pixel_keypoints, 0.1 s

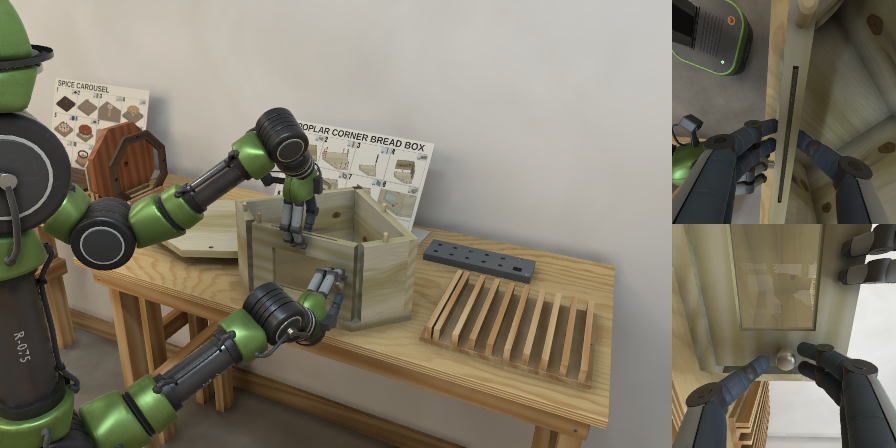R 3 123 1071, 42 -36 83, -6 -93 -37, 29, tips 0 -24 145, 12 22 146, -12 22 146. L -68 27 1108, -2 91 42, 42 -37 83, 14, tips 0 17 146, 12 -13 147, -12 -13 146. Base. Camera 654, 2 -91 -42

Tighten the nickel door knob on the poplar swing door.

R472641499509611490492577506t500500500i500499500m500500500 L465434500467516495463522505t500485495i500514495m500513495 B500500500
